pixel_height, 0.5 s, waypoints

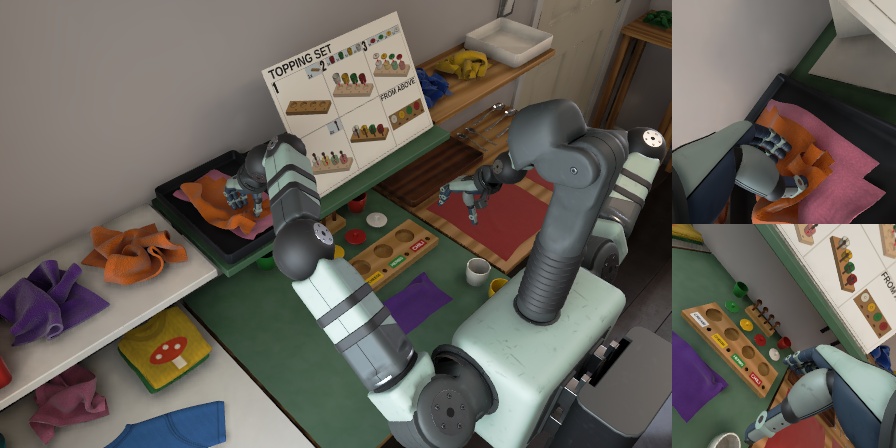R 280 886 983, 0 100 -1, -68 0 74, 81, tips 13 -11 103, 18 87 105, 3 90 106, -10 91 103. L -194 793 898, 0 100 -1, 68 -1 -74, 36, tips 12 -15 105, 18 -63 105, 3 -63 106, -11 -64 102. Base. Camera 1165, -1 69 73, 100 1 0

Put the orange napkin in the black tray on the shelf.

R456210279500500500499t500500501i500501500m500499500r500500500 L249207368500500500507t500503500i500497500m500497500r500497500
